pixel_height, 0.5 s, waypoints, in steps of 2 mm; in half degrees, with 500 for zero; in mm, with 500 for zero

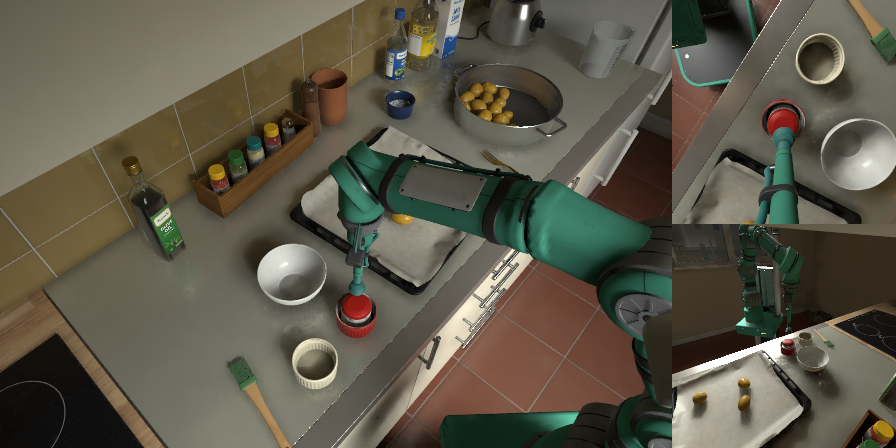R 35 802 496, 0 100 1, -100 0 -3, 40. Camera 1845, -1 77 63, 100 1 0

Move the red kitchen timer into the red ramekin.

R357274544499500499500
